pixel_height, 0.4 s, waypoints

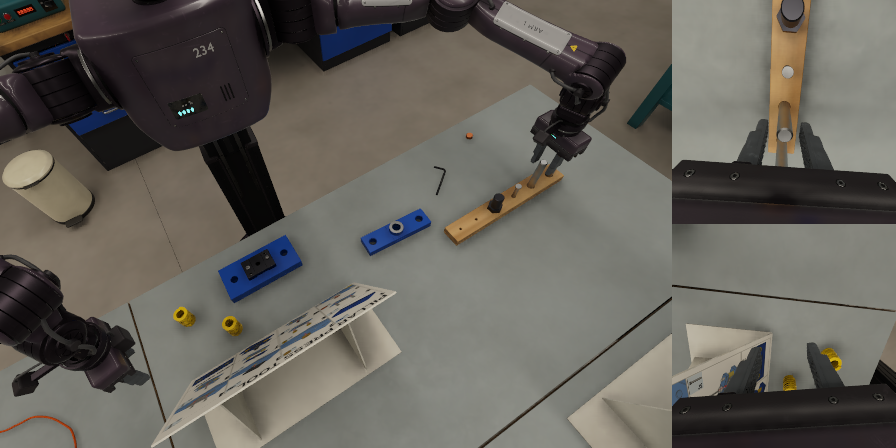R -431 688 143, 0 100 0, -68 0 74, 52. L 441 745 608, 0 100 0, -50 0 87, 36. Base. Camera 856, -7 85 53, 100 9 0

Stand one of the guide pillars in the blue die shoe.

R132365168 L541166100500500500464 B500500500
